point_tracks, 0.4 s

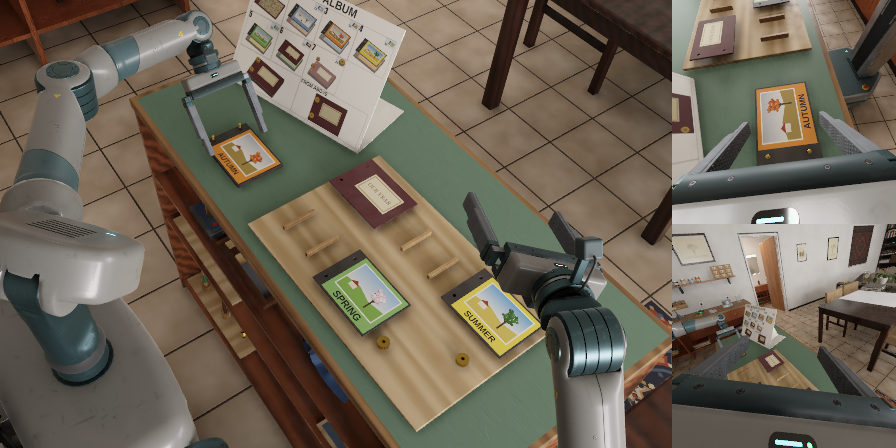R 256 -16 979, -9 -57 81, 95 19 24, 128. L -230 -197 1576, 33 89 32, -81 44 -38, 128. Camera 1159, 3 -62 -78
0: (542.3, 264.1, 0.881)
1: (467.0, 201.8, 0.961)
2: (558.7, 221.8, 0.997)
10: (215.4, 88.1, 1.538)
11: (207.0, 150.3, 1.548)
12: (262.8, 125.3, 1.604)

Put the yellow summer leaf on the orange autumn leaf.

0: (542.3, 264.3, 0.881)
1: (467.1, 202.0, 0.960)
2: (558.7, 222.0, 0.997)
10: (239.5, 87.7, 1.473)
11: (230.7, 152.7, 1.483)
12: (288.0, 126.4, 1.539)
